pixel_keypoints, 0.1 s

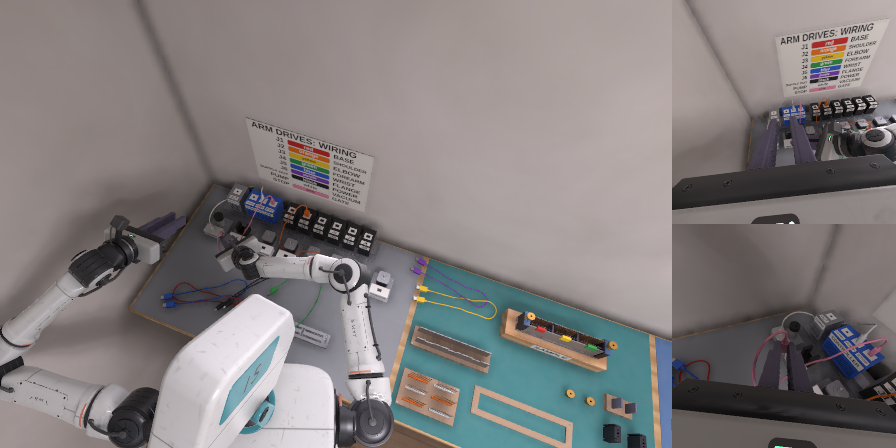R -371 48 1256, -52 -28 81, 79 -52 33, 11. L -421 -12 983, 29 -39 87, 93 32 -17, 21. Base. Camera 1274, 3 -51 -86

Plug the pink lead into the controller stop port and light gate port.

R403546541390531540395527537 L299523480341498483328490483 B500500500
